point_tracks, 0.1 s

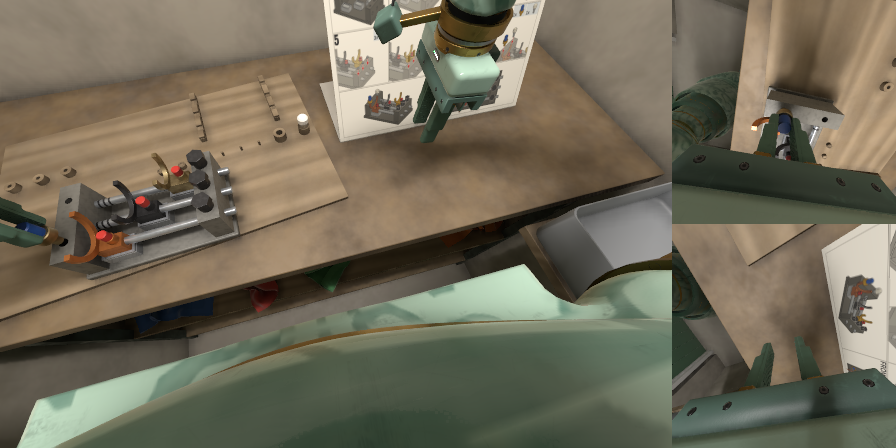R 138 -154 379, -1 40 91, -15 -91 40, 30. L -389 7 307, 0 40 92, -31 -87 38, 17. Base. Camera 1252, 0 -41 -91
0: (461.2, 39.6, 0.269)
1: (429.0, 136.4, 0.369)
2: (419.5, 112.2, 0.389)
10: (-147.8, 172.2, 0.197)
11: (27.6, 216.1, 0.314)
12: (22.7, 241.6, 0.300)
base: (0.000, 0.000, 0.000)

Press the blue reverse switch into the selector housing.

0: (461.2, 39.7, 0.269)
1: (428.9, 136.4, 0.369)
2: (419.5, 112.2, 0.389)
10: (-145.7, 171.1, 0.198)
11: (27.4, 220.6, 0.312)
12: (24.7, 234.9, 0.305)
